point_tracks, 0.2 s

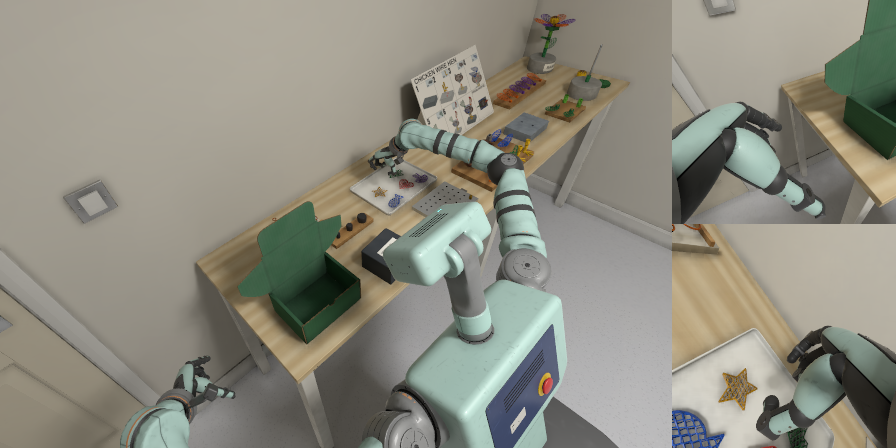R 160 -177 1297, 8 71 70, -80 -37 47, 29, tips 13 11 91, 13 68 92, 5 37 62. L -236 304 748, 49 28 83, 67 49 -56, 61, tips 13 11 103, 13 -89 104, 5 -37 63. Base. Camera 1698, -8 -70 -71
0: (381.4, 142.1, 1.213)
1: (387.4, 174.1, 1.285)
2: (375.2, 169.7, 1.308)
3: (0.013, 0.011, 0.091)
4: (0.013, 0.068, 0.092)
5: (0.005, 0.037, 0.062)
10: (165.0, 378.8, 0.649)
11: (227.0, 389.9, 0.726)
12: (207.1, 361.0, 0.771)
13: (0.013, 0.011, 0.103)
14: (0.013, -0.089, 0.104)
15: (0.005, -0.037, 0.063)
base: (0.000, 0.000, 0.000)

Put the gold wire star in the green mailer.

0: (380.7, 142.4, 1.216)
1: (386.6, 174.1, 1.289)
2: (374.5, 169.7, 1.312)
3: (0.013, 0.010, 0.091)
5: (0.005, 0.037, 0.063)
10: (165.1, 379.0, 0.648)
11: (227.2, 390.1, 0.725)
12: (207.2, 361.0, 0.770)
13: (0.013, 0.010, 0.103)
15: (0.005, -0.037, 0.062)
